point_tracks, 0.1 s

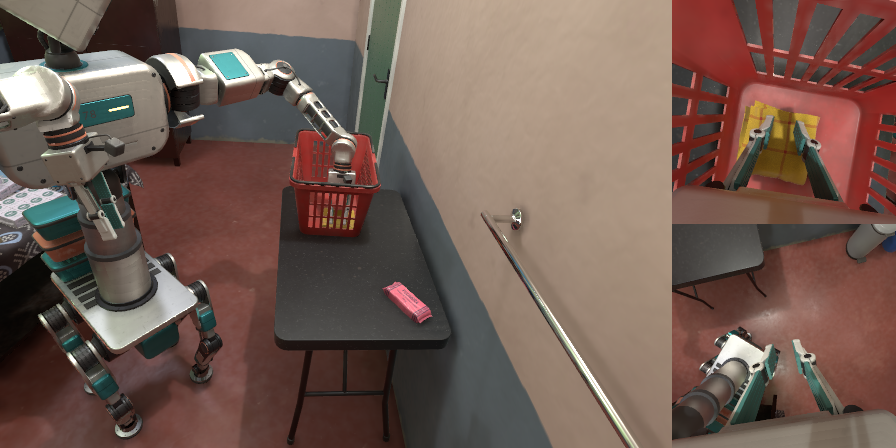R -454 4 832, 12 83 54, 6 54 -84, 30. L 7 -19 1517, -9 95 31, -100 -8 -4, 36. Camera 896, 9 -81 -58
0: (83.4, 171.4, 0.767)
1: (114.9, 218.2, 0.853)
2: (105.1, 231.7, 0.811)
10: (339.7, 186.1, 1.481)
11: (329.3, 217.3, 1.516)
12: (344.3, 218.5, 1.518)

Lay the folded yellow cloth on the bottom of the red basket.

0: (83.9, 171.4, 0.767)
1: (115.3, 218.2, 0.853)
2: (105.5, 231.7, 0.811)
10: (339.8, 187.5, 1.478)
11: (329.3, 218.7, 1.514)
12: (344.4, 219.9, 1.516)
